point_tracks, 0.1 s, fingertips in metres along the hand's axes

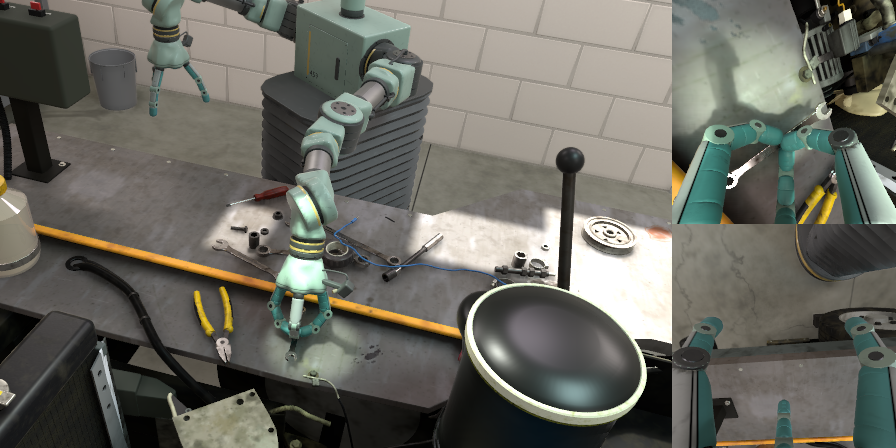R -405 -312 1487, -9 79 60, 65 50 -57, 142, tips 0 -82 147, 71 41 147, -71 41 147. L -71 198 1063, -13 97 21, -6 21 -98, 4, tips 0 5 130, 12 -4 132, -12 -4 132. Camera 796, 9 -80 -60
0: (166.9, 49.3, 1.415)
1: (155.1, 84.3, 1.533)
2: (187.7, 109.4, 1.441)
3 thumb: (0.000, -0.082, 0.147)
4 index: (0.071, 0.041, 0.147)
5 middle: (-0.071, 0.041, 0.147)
10: (302.6, 270.4, 1.038)
11: (293.6, 337.7, 1.052)
12: (295.3, 332.5, 1.075)
13 thumb: (0.000, 0.005, 0.130)
14 index: (0.012, -0.004, 0.132)
15 middle: (-0.012, -0.004, 0.132)

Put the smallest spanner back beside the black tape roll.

0: (166.9, 49.4, 1.415)
1: (155.1, 84.3, 1.533)
2: (187.6, 109.4, 1.441)
10: (303.7, 268.0, 1.033)
11: (293.9, 335.0, 1.049)
12: (295.7, 330.7, 1.069)
13 thumb: (0.000, 0.004, 0.130)
14 index: (0.004, -0.002, 0.128)
15 middle: (-0.005, -0.003, 0.127)
